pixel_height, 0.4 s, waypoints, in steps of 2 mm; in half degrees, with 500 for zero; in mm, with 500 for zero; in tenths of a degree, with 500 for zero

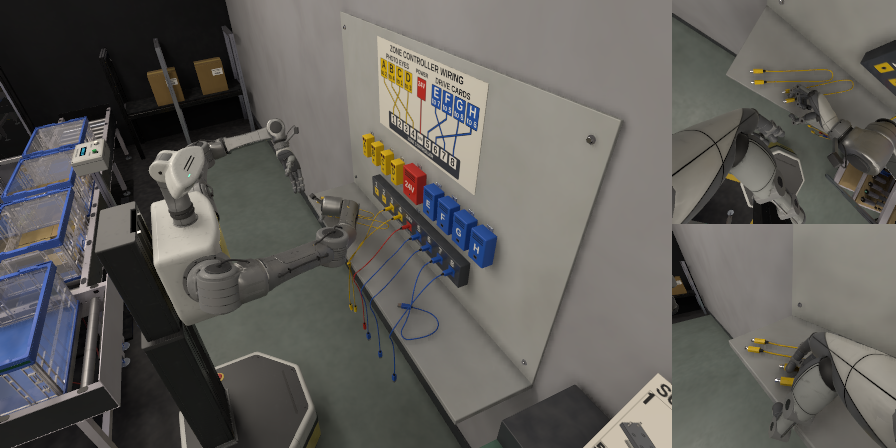R -147 1059 1467, -47 82 34, 58 0 81, 32, tips 14 18 123, 16 84 125, 7 47 80, -11 43 71. L -250 866 1448, 11 38 -92, -24 -89 -40, 104, tips 9 10 133, 25 -112 135, 6 -113 135, -11 -113 131. Base. Camera 1856, -6 60 80, 100 10 0

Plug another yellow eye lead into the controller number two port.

R325215394500500500499t500500500i500500500m500500500r500500500 L294180495i500500500m500500500 B500500500
